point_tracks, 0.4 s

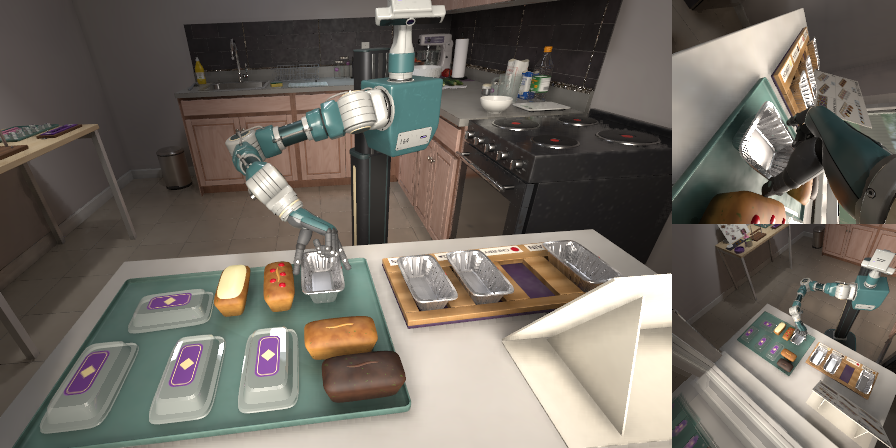R -30 97 773, 9 99 -5, 99 -9 5, 71, tips 14 -12 123, 15 104 124, 6 44 74, -10 40 66, -22 39 60. Base. Camera 516, -4 -87 -49
0: (316.8, 213.2, 0.779)
1: (301.4, 268.4, 0.771)
2: (341.8, 264.5, 0.776)
3: (0.014, -0.012, 0.123)
4: (0.015, 0.104, 0.124)
5: (0.006, 0.044, 0.074)
6: (-0.010, 0.040, 0.066)
7: (-0.022, 0.039, 0.060)
base: (0.000, 0.000, 0.000)

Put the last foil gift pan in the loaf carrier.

0: (316.8, 213.8, 0.779)
1: (301.6, 269.0, 0.772)
2: (341.7, 265.0, 0.776)
3: (0.014, -0.010, 0.124)
4: (0.015, 0.103, 0.125)
7: (-0.021, 0.039, 0.060)
